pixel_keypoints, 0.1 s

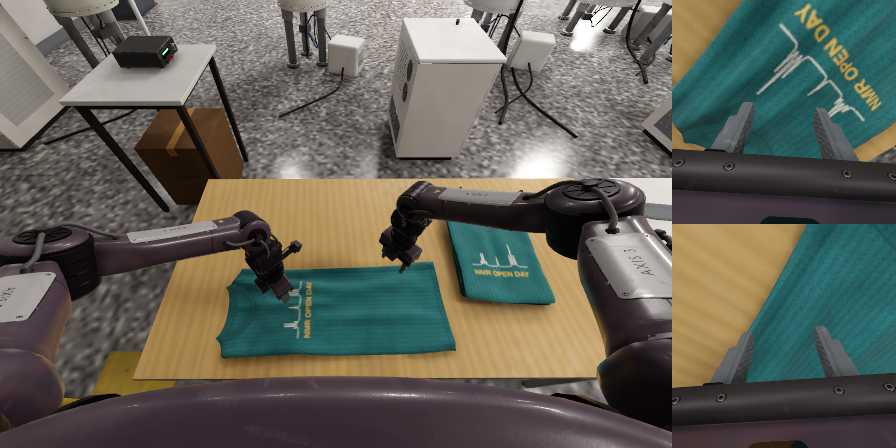R 178 116 819, 0 58 81, 66 61 -43, 60. L -165 193 770, -1 58 81, 67 61 -43, 60. Base. Head 0 54. Camera 832, 0 -58 -82

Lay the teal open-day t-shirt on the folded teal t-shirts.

R553527503537546500558568506 L446583489462622493443596487 B500500500
